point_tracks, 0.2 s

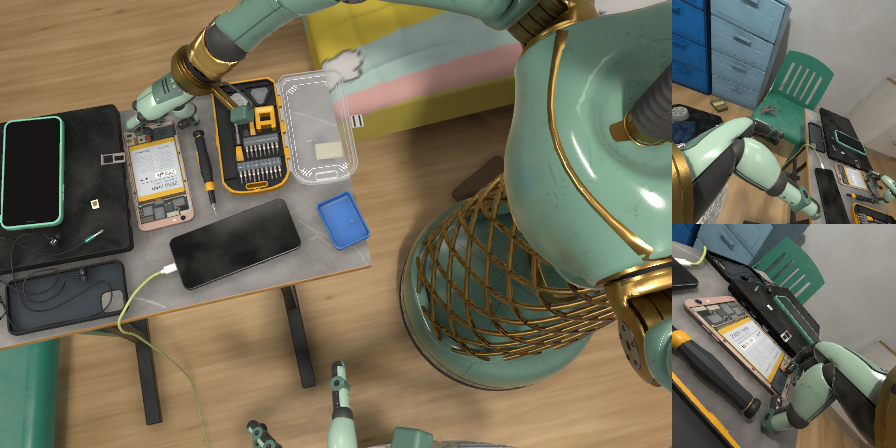R -238 -131 930, -13 34 93, -96 20 -20, 21, tips 13 16 91, 14 62 92, 6 37 62. L -36 166 620, -38 -64 67, 78 -61 -14, 81, tips 13 10 103, 18 -89 104, 3 -89 105. Camera 853, 0 -30 -95
0: (153.6, 84.3, 0.818)
1: (179.3, 127.2, 0.934)
2: (149.8, 132.3, 0.926)
3: (0.013, 0.016, 0.091)
4: (0.014, 0.062, 0.092)
5: (0.006, 0.037, 0.062)
10: (347.1, 521.8, 0.539)
11: (339.0, 369.6, 0.612)
12: (255.8, 431.3, 0.627)
13: (0.013, 0.010, 0.103)
14: (0.018, -0.089, 0.104)
15: (0.003, -0.089, 0.105)

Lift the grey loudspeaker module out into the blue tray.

0: (146.5, 83.8, 0.815)
1: (178.7, 125.4, 0.931)
2: (149.2, 131.3, 0.925)
3: (0.013, 0.015, 0.091)
4: (0.013, 0.062, 0.092)
10: (347.2, 521.1, 0.539)
11: (339.1, 369.0, 0.612)
12: (255.9, 430.6, 0.627)
